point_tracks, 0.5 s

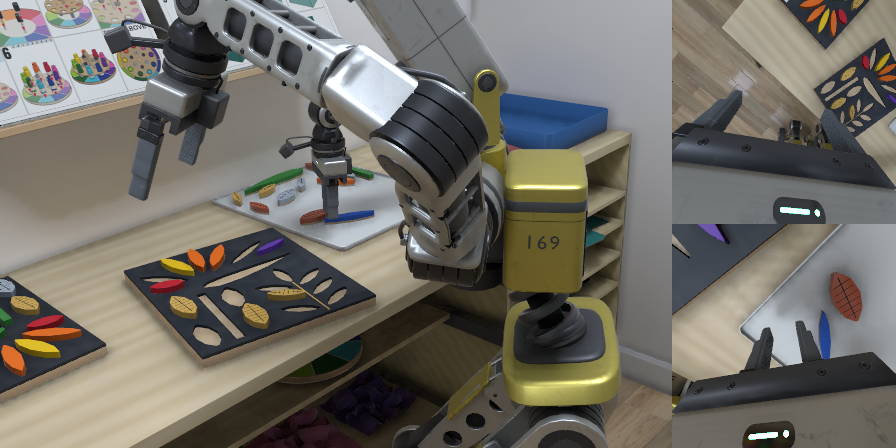R -11 -30 1648, 3 93 37, -25 -35 90, 33. L -198 -63 920, -33 82 47, 28 -39 88, 110. Base. Camera 668, -7 -92 -38
0: (327.4, 153.3, 1.603)
1: (332.7, 213.0, 1.624)
2: (326.4, 204.5, 1.671)
10: (189.6, 74.5, 0.864)
11: (189.6, 151.0, 0.977)
12: (136.9, 188.0, 0.863)
base: (0.000, 0.000, 0.000)

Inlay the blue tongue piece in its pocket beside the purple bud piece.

0: (344.2, 149.8, 1.673)
1: (350.5, 206.8, 1.696)
2: (344.4, 198.6, 1.743)
10: (189.7, 74.4, 0.864)
11: (189.6, 151.0, 0.977)
12: (137.0, 187.8, 0.863)
